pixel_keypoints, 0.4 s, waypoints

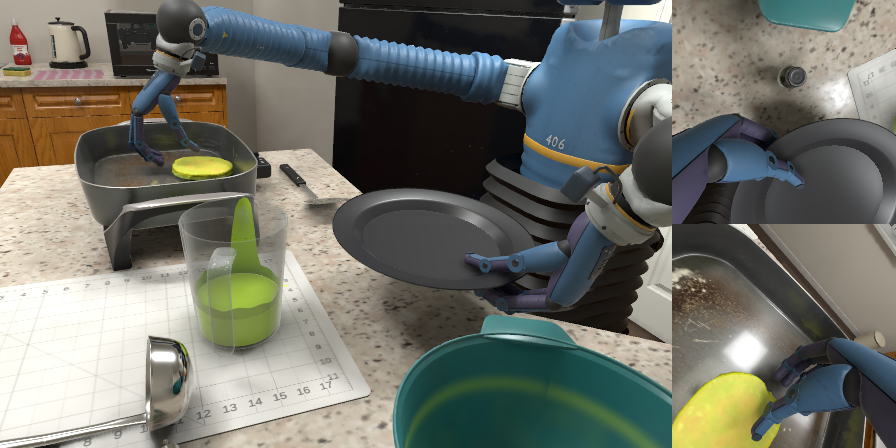R -311 -141 918, 23 83 51, -90 38 -20, 56, tips 15 6 144, 23 77 142, 6 77 142, -11 77 137. L 171 49 568, -66 1 75, -14 -98 -11, 3, tips 14 -36 145, 22 -55 142, 6 -54 143, -10 -54 138. Camera 371, 4 -90 -42

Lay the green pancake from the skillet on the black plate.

R323292499359379498319391492t500500500i500500500m500501499r500500500 L744569499639546499641569498t500485497i498516493m500508496r500505498
